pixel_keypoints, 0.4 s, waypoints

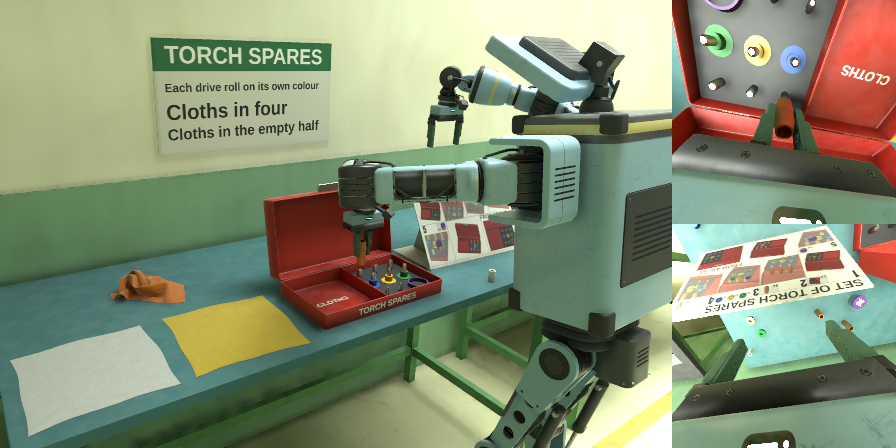R 355 -270 1765, -5 94 33, -82 16 -56, 110. L 73 78 1523, -4 95 32, -82 15 -55, 23. Base. Camera 665, 4 -95 -32

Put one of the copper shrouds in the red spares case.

R610322500 L527482501519542502529539499 B500500500
